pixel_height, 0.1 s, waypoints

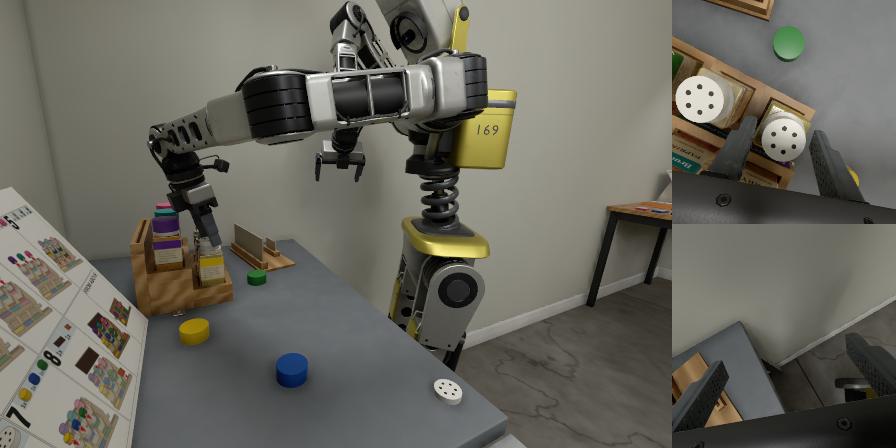R 8 91 938, -9 76 64, 99 0 15, 110. L -265 201 635, 21 96 19, 67 0 -74, 51. Base. Camera 344, 1 25 97, 100 -4 0

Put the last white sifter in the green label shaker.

R336176253500500500500 L208230158500499500500 B500500500
